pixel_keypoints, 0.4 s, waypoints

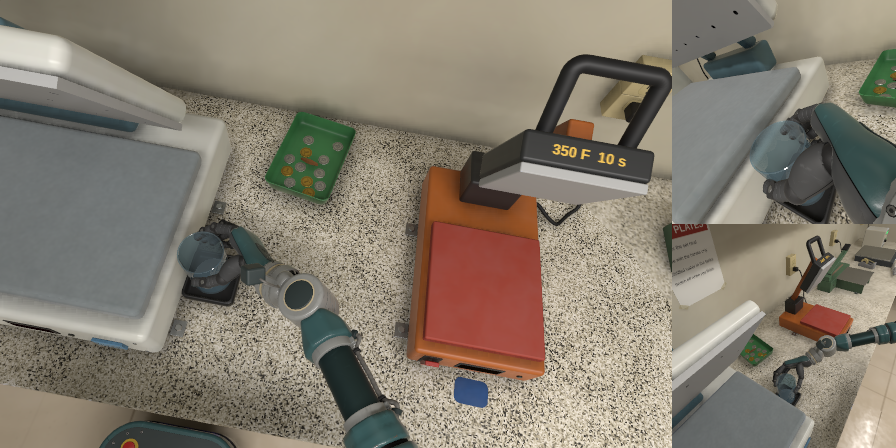R -224 58 724, -90 22 37, -4 -89 45, 64, tips 15 9 124, 21 87 126, 4 89 126, -12 89 122, -27 86 110. Camera 798, 7 -45 -89

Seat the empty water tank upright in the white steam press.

R426536526366586530370529520t501520498i500488500m500493500r501498500l500500500
